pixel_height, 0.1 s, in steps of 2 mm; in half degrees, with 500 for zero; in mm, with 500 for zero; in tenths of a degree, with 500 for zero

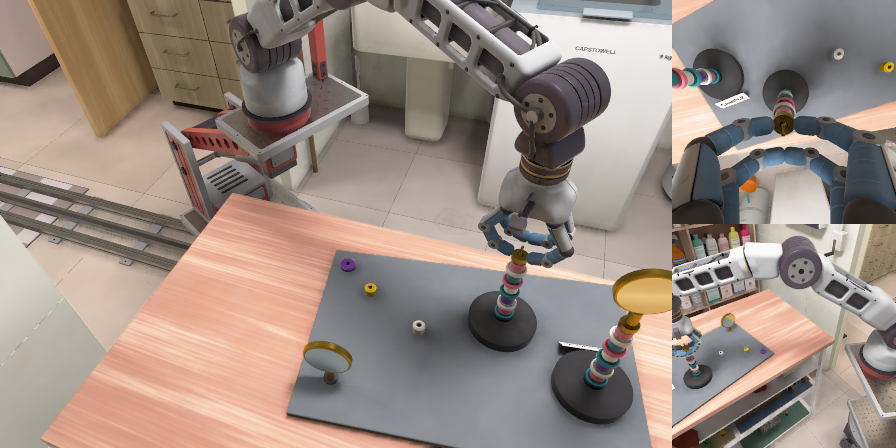R 234 573 489, 2 100 -1, -84 2 54, 18, tips 19 -17 130, 18 17 130, -18 6 130, -18 -6 130. Base. Camera 1607, -5 71 70, 100 7 0

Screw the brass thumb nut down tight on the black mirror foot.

R523251515501514500485t500504499i500493498m500497498r500503498 B500500500
